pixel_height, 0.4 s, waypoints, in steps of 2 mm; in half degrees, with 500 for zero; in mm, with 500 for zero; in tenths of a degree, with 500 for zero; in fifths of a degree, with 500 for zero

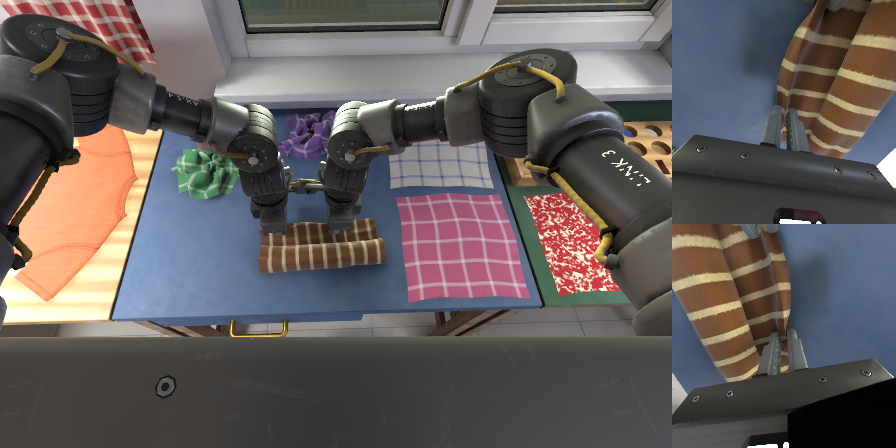R -4 678 357, -11 99 0, -8 -1 100, 11. L -128 681 353, 0 100 1, 8 1 -100, 9. Base. Head 0 62. Camera 1474, 0 88 47, 100 0 0

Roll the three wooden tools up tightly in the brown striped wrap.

R333224398500500500494 L280228396500500500491 B500500500 E499500
